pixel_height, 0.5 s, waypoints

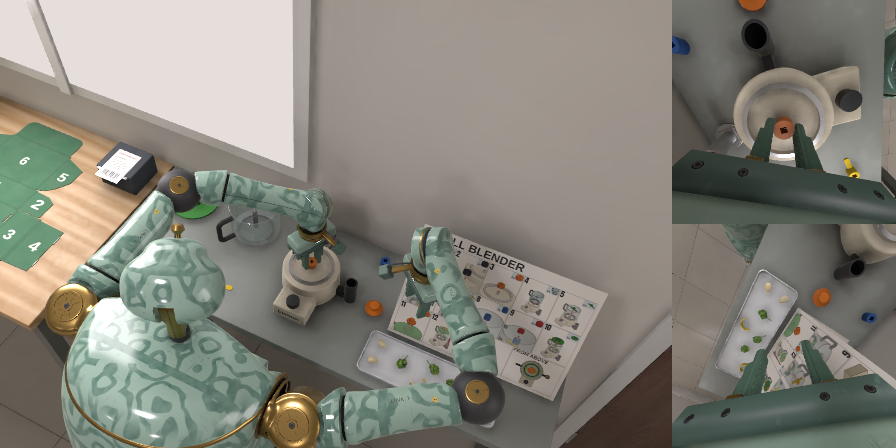R 236 1118 669, 0 100 0, -34 0 94, 48. L 2 1217 841, 1 100 0, -81 1 -58, 26. Base. Camera 1318, 4 78 62, 100 -5 0

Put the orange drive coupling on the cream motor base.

R415301199 L311261093500500500490 B500500500
